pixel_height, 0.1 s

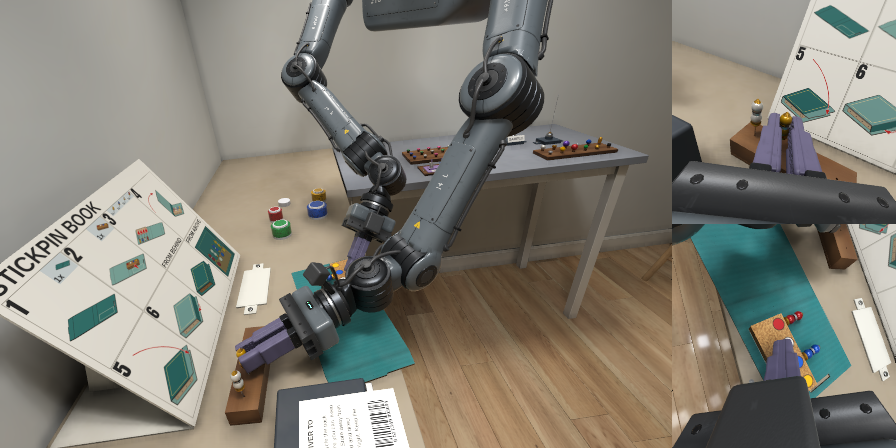R -3 417 568, -44 70 -56, -86 -50 4, 0. L -157 388 335, -88 19 -44, -45 0 89, 12. Base. Camera 453, -4 48 87, 100 8 0

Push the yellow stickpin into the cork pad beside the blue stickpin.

R351268032501500500500 L246349076500500500488 B500500500
